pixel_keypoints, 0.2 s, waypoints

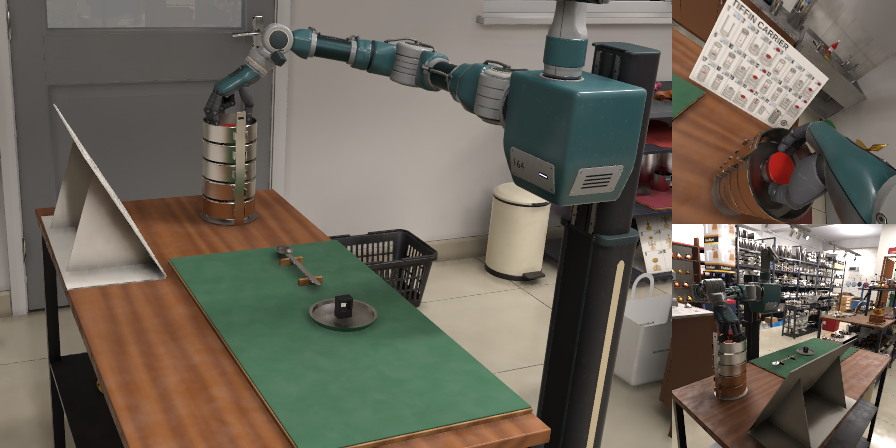R -241 -228 2079, -6 94 35, -96 5 -29, 45, tips 14 16 124, 24 76 125, 6 78 125, -10 43 56, -22 41 51. Base. Camera 737, 5 -94 -34

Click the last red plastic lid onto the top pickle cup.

R396274500410351500379351499t500496500i500505500m500504500r500500500l501500500 B500501500
